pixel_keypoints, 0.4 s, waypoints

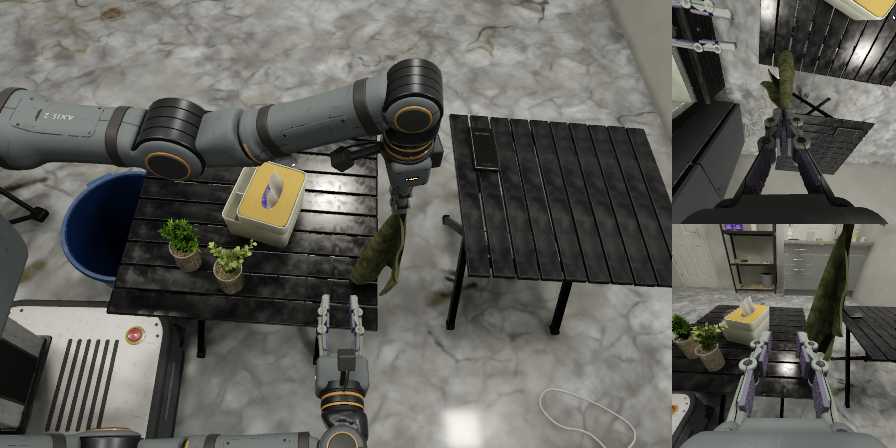R 6 140 810, -2 -78 63, 100 4 8, 34. L 98 -34 751, 4 49 87, -14 -86 49, 2. Camera 1470, 8 -49 -87

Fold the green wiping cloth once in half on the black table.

R505727500 L568396500560459498563473501
